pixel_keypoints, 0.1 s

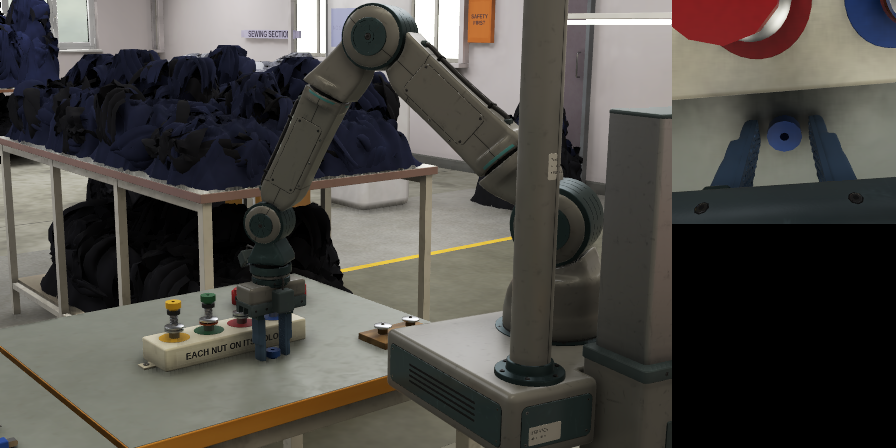R -107 214 1610, 1 98 21, 79 -13 60, 38. Base. Camera 1373, 0 -98 -21

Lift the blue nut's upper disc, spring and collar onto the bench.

R435566497421674496452663498 B500500500
